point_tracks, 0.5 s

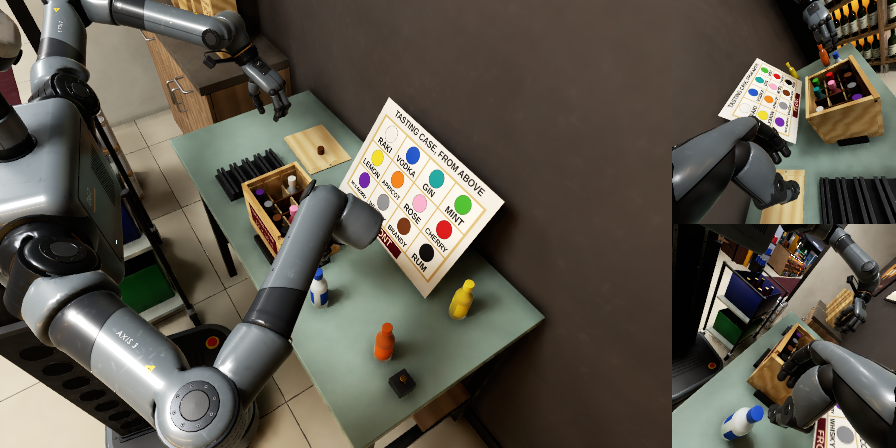R -46 55 901, -1 60 80, -60 -64 48, 34, tips 17 21 124, 26 72 125, 6 72 124, -13 40 67. L -176 -297 1142, 1 63 77, -88 -37 31, 34, tips 16 -21 124, 26 -72 124, 6 -72 124, -13 -40 66. Base. Camera 911, -1 -64 -77
0: (311.2, 213.9, 0.805)
1: (320.5, 258.3, 0.888)
2: (305.6, 240.9, 0.914)
3: (0.017, 0.021, 0.124)
4: (0.026, 0.072, 0.125)
5: (0.006, 0.072, 0.124)
6: (-0.013, 0.040, 0.067)
10: (262.4, 69.9, 1.050)
11: (260.3, 108.1, 1.151)
12: (277.2, 113.9, 1.134)
13: (0.016, -0.021, 0.124)
14: (0.026, -0.072, 0.124)
15: (0.006, -0.072, 0.124)
16: (-0.013, -0.040, 0.066)
base: (0.000, 0.000, 0.000)

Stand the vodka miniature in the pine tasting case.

0: (312.7, 227.9, 0.813)
1: (323.4, 272.3, 0.892)
2: (308.7, 255.3, 0.919)
4: (0.025, 0.072, 0.125)
10: (262.5, 70.1, 1.050)
11: (260.4, 108.3, 1.151)
12: (277.2, 114.1, 1.135)
13: (0.017, -0.021, 0.123)
15: (0.006, -0.073, 0.124)
16: (-0.013, -0.040, 0.067)
